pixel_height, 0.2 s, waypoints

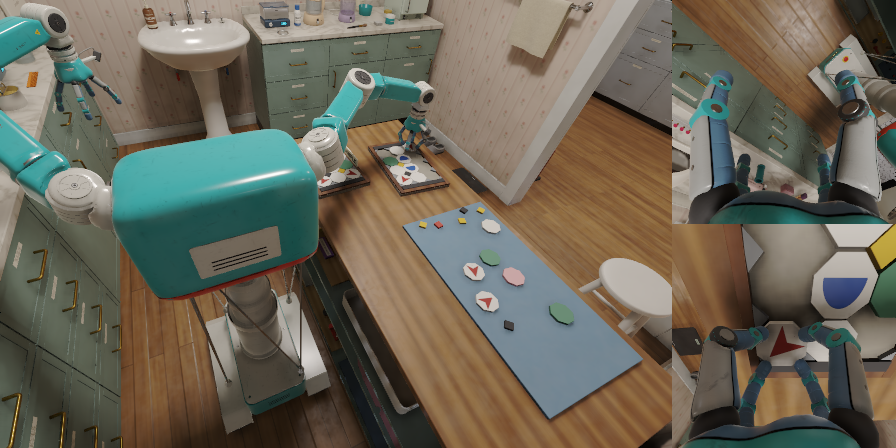R 349 728 1133, 0 100 -1, -90 0 43, 44, tips 0 -31 122, 29 0 122, 0 27 121, -30 0 122. L -694 494 892, 0 100 0, 91 0 41, 126, tips 0 73 123, 73 0 123, 0 -73 123, -73 0 123. Base. Camera 768, 4 74 68, 100 -6 0

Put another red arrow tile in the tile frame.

R409144035500500500485t500517493i473500487m500477489r527500488 L089103274 B500500500
